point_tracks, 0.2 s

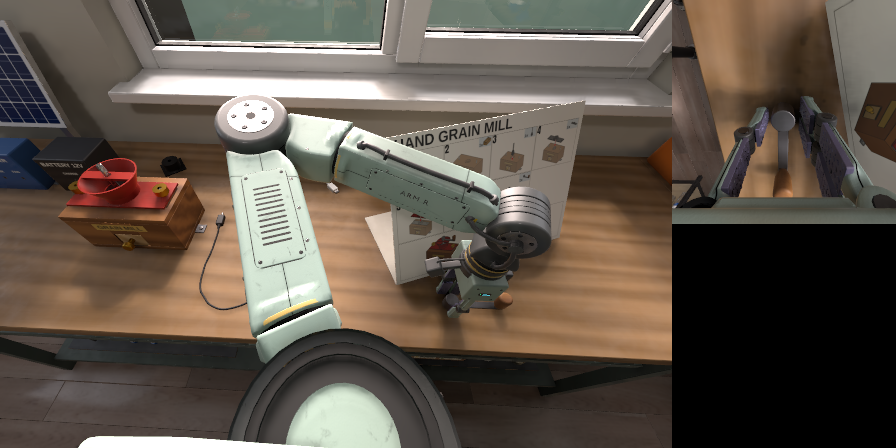R 230 149 544, 0 61 79, 5 -79 61, 36. Base. Camera 1342, 0 -61 -79
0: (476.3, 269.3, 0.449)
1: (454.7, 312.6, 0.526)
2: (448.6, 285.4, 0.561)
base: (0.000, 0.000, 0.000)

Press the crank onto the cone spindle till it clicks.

0: (476.2, 269.2, 0.449)
1: (453.2, 306.1, 0.534)
2: (450.0, 291.3, 0.553)
